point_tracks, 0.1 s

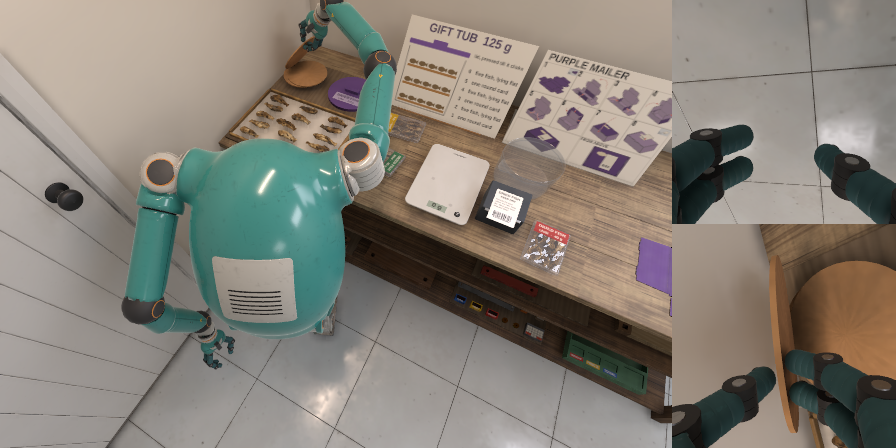R -111 -675 1270, -42 5 91, 59 77 23, 7, tips 0 -14 146, 12 9 147, -12 11 147. L -418 494 1276, 13 74 66, 64 -57 52, 39, tips 0 29 146, 12 -28 146, -12 -28 146. Base. Camera 1678, -3 -51 -86
0: (317.2, 22.2, 1.161)
1: (303.0, 37.7, 1.267)
2: (307.4, 44.2, 1.273)
3: (0.000, -0.014, 0.146)
4: (0.012, 0.009, 0.147)
5: (-0.012, 0.011, 0.147)
10: (211.1, 338.9, 1.197)
11: (229.3, 349.7, 1.291)
12: (216.4, 361.9, 1.260)
13: (0.000, 0.029, 0.146)
14: (0.012, -0.028, 0.146)
15: (-0.012, -0.028, 0.146)
base: (0.000, 0.000, 0.000)

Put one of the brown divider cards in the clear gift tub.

0: (317.2, 22.2, 1.161)
1: (303.5, 38.5, 1.268)
2: (306.8, 43.3, 1.273)
3: (0.000, -0.008, 0.146)
4: (0.012, 0.005, 0.147)
5: (-0.012, 0.005, 0.147)
10: (211.1, 338.9, 1.197)
11: (229.3, 349.6, 1.291)
12: (216.3, 361.9, 1.260)
13: (0.000, 0.028, 0.145)
